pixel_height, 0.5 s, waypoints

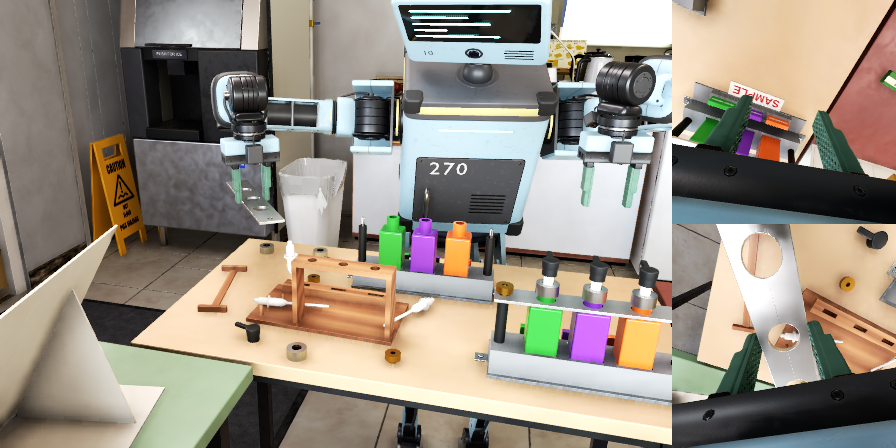R -173 362 1172, 0 100 -1, 93 0 36, 47. L 493 324 1026, 0 100 0, 99 0 -12, 62. Base. Camera 576, 0 34 94, 100 0 0

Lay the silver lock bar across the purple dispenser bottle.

R328184237501451500490 L606199251500500500500 B500500500
